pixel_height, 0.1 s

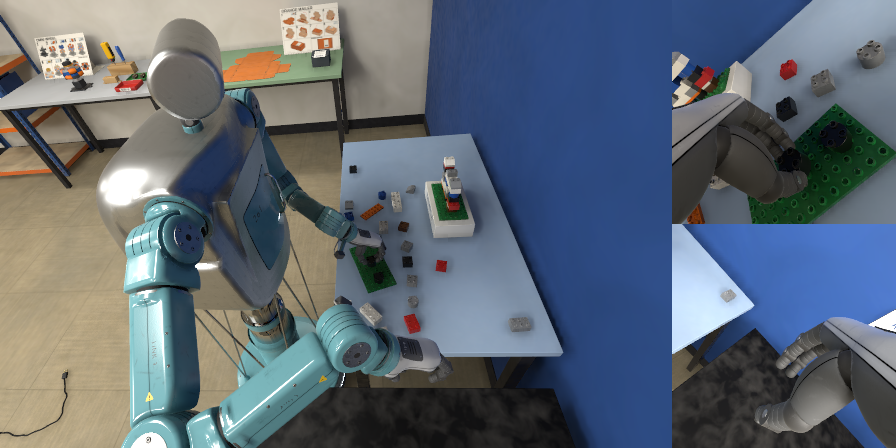R 66 637 250, 0 100 0, 100 0 9, 48, tips 15 15 125, 21 78 125, 4 78 125. L 14 876 706, 1 100 0, -97 1 -24, 24, tips 15 -27 124, 21 -66 125, 4 -65 125. Base. Camera 926, -8 70 71, 99 11 0

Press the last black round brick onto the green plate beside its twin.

R413373289500500500501t500500500i500500500m500500500 L370260041500494500485t500486496i500509498m500507498 B500500500
